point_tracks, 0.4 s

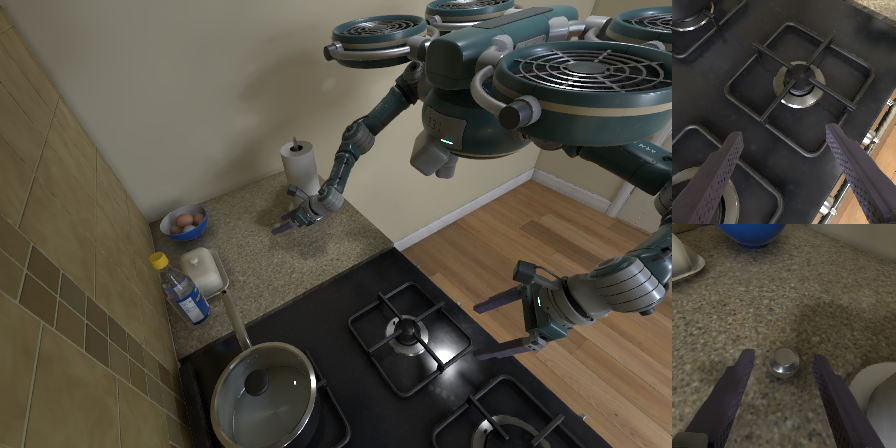R -179 2 1005, -72 30 63, 32 -66 68, 56. L 264 192 570, -47 50 73, 30 -69 67, 80. Camera 685, -10 -74 -67
0: (303.7, 211.3, 0.929)
1: (273.9, 231.6, 0.979)
2: (284.3, 216.0, 1.031)
10: (543.2, 308.7, 0.482)
11: (480.2, 305.2, 0.603)
12: (480.9, 355.5, 0.536)

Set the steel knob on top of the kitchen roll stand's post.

0: (300.0, 214.4, 0.945)
1: (270.7, 234.4, 0.994)
2: (281.1, 218.8, 1.046)
10: (543.3, 308.8, 0.483)
11: (480.2, 305.3, 0.603)
12: (481.0, 355.5, 0.537)
